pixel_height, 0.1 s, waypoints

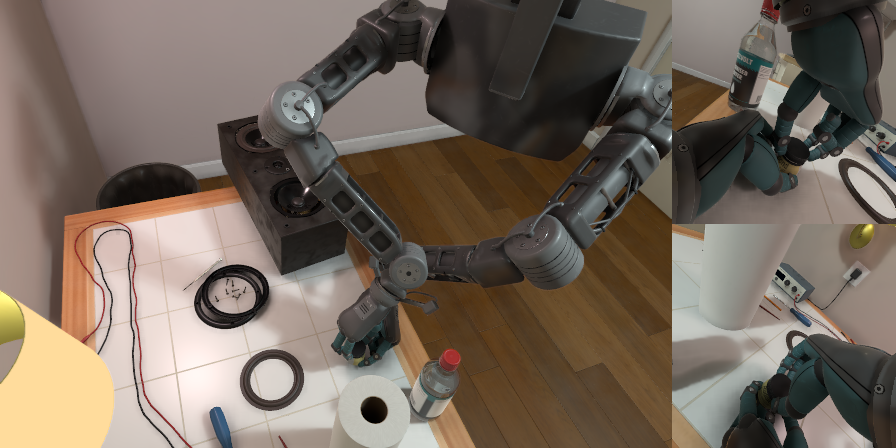R 114 889 476, 0 100 1, -83 1 -55, 32, tips 14 23 124, 24 70 125, 6 70 125, -10 43 56. L 117 924 478, -70 54 -46, -54 1 84, 21, tips 15 -22 124, 15 -72 125, 6 -45 63, -11 -43 56. Base. Camera 937, 6 73 68, 100 -8 0

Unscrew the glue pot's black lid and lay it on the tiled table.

R356344047500480500486t502524493i498486497m500488496r500500500 L355352010501500500485t502464487i506536485m500500500r500500500 B500500500
